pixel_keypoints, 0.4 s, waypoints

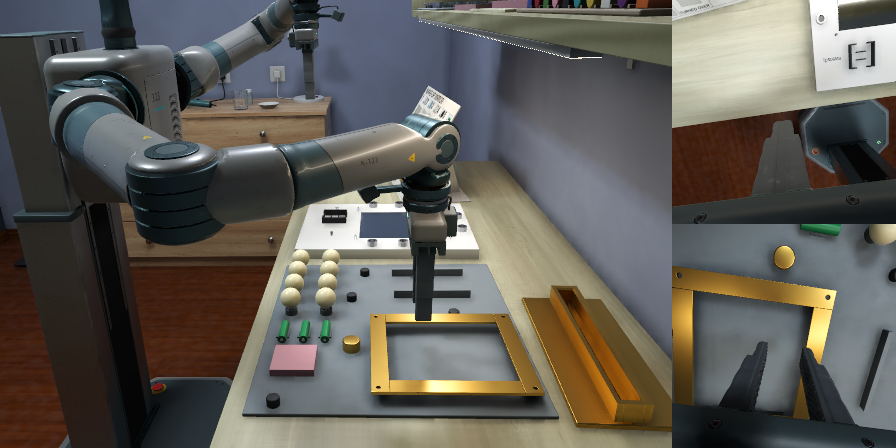R 133 124 871, 4 91 41, 5 -42 91, 39. L -68 -343 1487, 4 94 35, -5 35 -93, 0. Base. Camera 512, -3 -93 -36

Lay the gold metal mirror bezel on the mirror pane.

R598578357597716352592678363 L471235499473307497474304502 B500500500
